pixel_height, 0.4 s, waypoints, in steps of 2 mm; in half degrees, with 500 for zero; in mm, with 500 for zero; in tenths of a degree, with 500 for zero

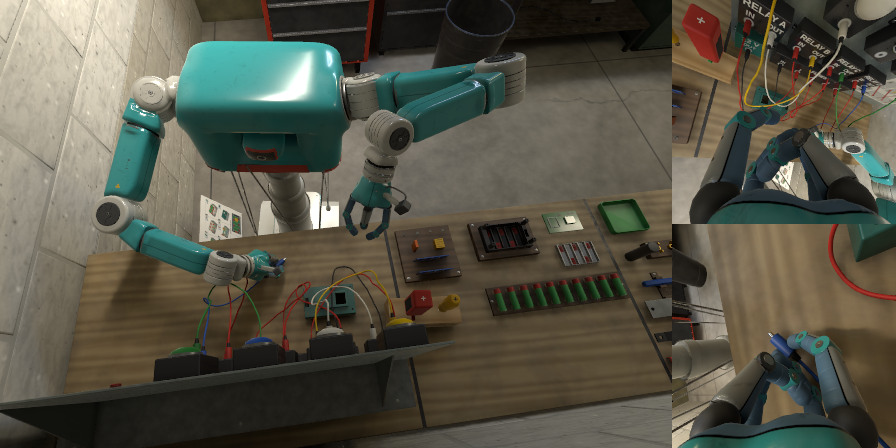R -163 978 320, 50 80 32, -68 59 -42, 0, tips 0 22 80, 14 0 123, 0 -8 98, -8 0 121. L 63 667 287, -18 80 -58, -24 -60 -76, 0, tips 0 -22 80, 15 0 123, 0 8 98, -15 0 123. Base. Camera 1860, 1 91 42, 100 -1 0

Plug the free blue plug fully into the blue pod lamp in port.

R273248469502518501500t500501505i483500490m500490489r517500488 L361231597500500500500t500499505i500500500m500510489r500500500 B500500500
